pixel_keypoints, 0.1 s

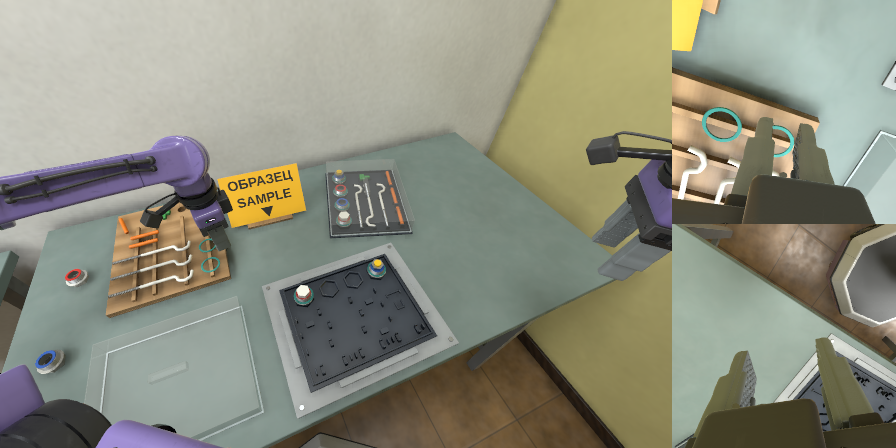R 377 40 399, 0 67 74, -41 68 -61, 50. L -250 34 635, 1 66 75, 53 63 -57, 19. Base. Camera 1433, 0 -67 -74

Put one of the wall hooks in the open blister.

R850441500769515500777571500 L323459512349529509346510510 B500500500
